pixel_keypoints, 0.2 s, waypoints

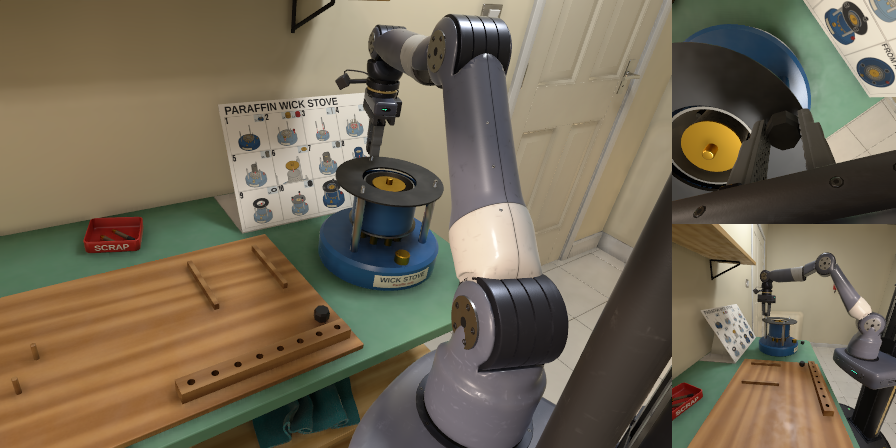R 83 -171 1117, -11 85 52, -14 -53 84, 28. Base. Camera 650, 10 -85 -51

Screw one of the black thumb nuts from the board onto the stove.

R544310503537394506534383500
